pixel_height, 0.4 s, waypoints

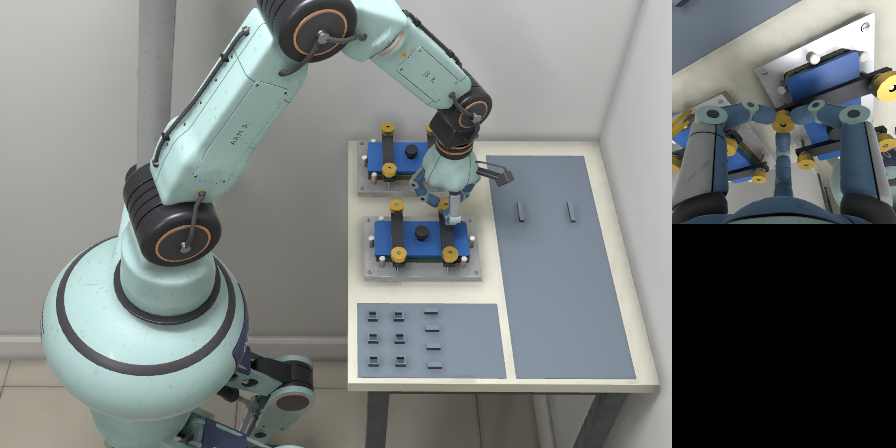R 182 1160 1007, 0 100 0, -81 0 -59, 20, tips 0 -18 132, 15 8 132, -17 8 132. Base. Camera 1209, 0 77 64, 100 1 0

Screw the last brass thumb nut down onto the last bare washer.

R445208051500498500501t500499500i501501500m499500500 B500500500
